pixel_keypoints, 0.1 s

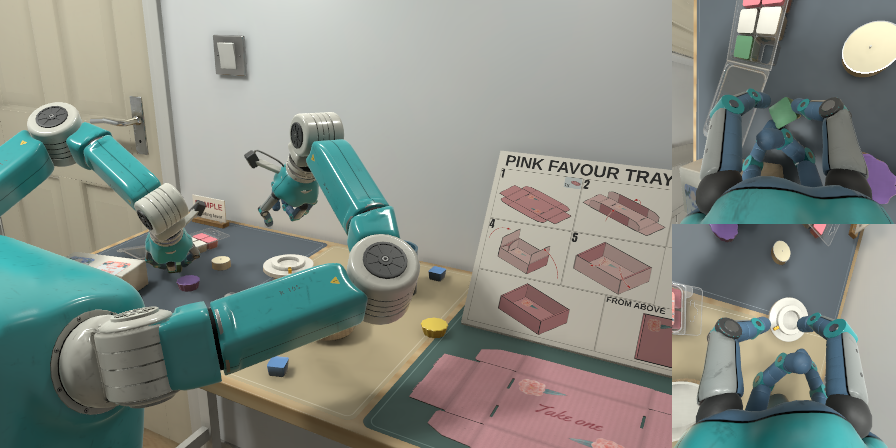R -95 -12 1186, -30 62 73, 83 -21 52, 43, tips 0 -28 123, 28 0 123, 0 28 123, 17 0 79. L -325 79 1294, -12 49 86, 98 -8 19, 24, tips 0 20 123, 28 0 123, 0 -18 124, 17 0 79. Base. Camera 540, -2 -94 -35

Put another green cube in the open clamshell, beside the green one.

R464423500431494499463484501t500500500i500500501m500500500r500500500 L332515500345557499330558501t500493498i500500500m500507497r500500500
